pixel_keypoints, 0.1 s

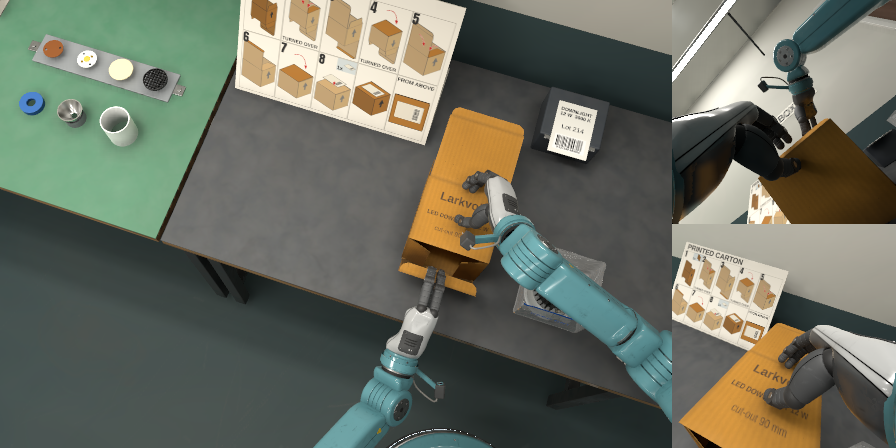R 230 -38 1201, -42 5 91, 32 -92 20, 46, tips 15 16 124, 21 77 125, 5 77 126. L 172 101 1186, 32 -78 54, -8 55 83, 26, tips 15 -26 124, 21 -67 126, 4 -67 125. Base. Camera 2102, 0 -32 -95

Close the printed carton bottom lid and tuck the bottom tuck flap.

R671460505621497504633442505t495496500i500500500m500500500 L579671501595591499599574502t500499500i500500500m500500500
